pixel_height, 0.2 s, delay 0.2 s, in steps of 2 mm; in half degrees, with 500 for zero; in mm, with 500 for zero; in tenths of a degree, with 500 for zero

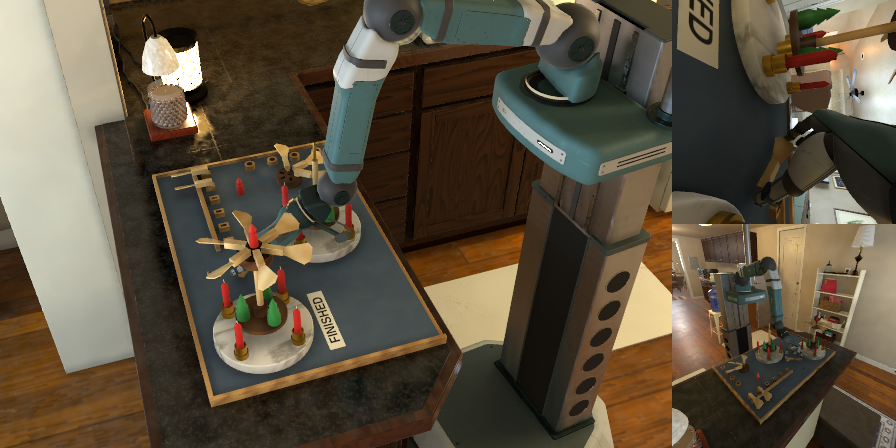R -182 1054 1137, -54 78 32, -62 -10 -78, 55, tips 15 -1 125, 15 93 126, 6 45 63. Base. Camera 2008, -1 65 76, 100 1 0

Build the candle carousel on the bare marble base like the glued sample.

R253264474506493509485t500514501i501487501m500500500 B500500500
